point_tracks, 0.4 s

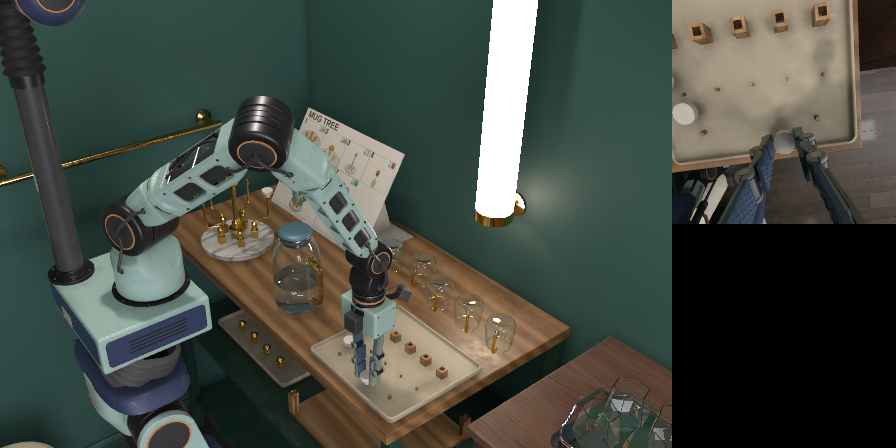R 64 299 1546, 1 86 51, 69 36 -63, 28. Base. Camera 1894, -2 -86 -51
0: (367.1, 323.0, 1.485)
1: (358.2, 364.2, 1.561)
2: (375.0, 375.5, 1.531)
base: (0.000, 0.000, 0.000)

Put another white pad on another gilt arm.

0: (336.9, 286.0, 1.501)
1: (330.5, 329.4, 1.574)
2: (344.6, 337.8, 1.550)
